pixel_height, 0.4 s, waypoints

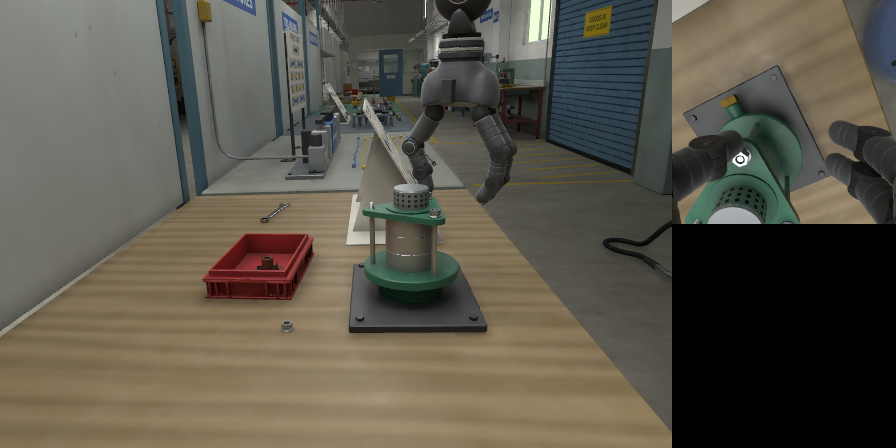R 172 166 720, -1 100 0, 83 1 -55, 71, tips 0 -46 176, 15 47 178, -15 47 178. Base. Camera 329, -1 29 96, 100 4 0

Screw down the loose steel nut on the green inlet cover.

R446188162500500499501t500498500i500500501m500500500 B500500500
